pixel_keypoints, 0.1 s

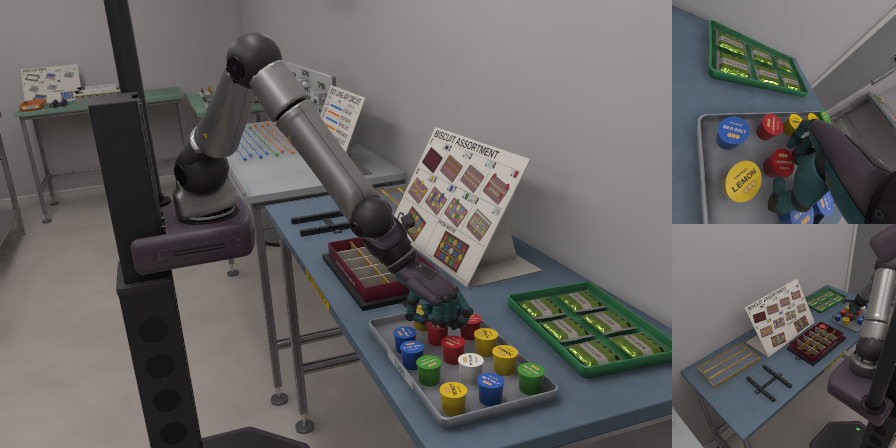R 185 190 1144, 8 94 33, 88 10 -47, 29, tips 16 16 107, 16 77 107, 6 43 74, -10 40 66, -21 39 59. Base. Camera 1460, -7 -94 -34

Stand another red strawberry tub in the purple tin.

R598564501588651499612657502t500502499i500498500m500500500r500500500l500501500
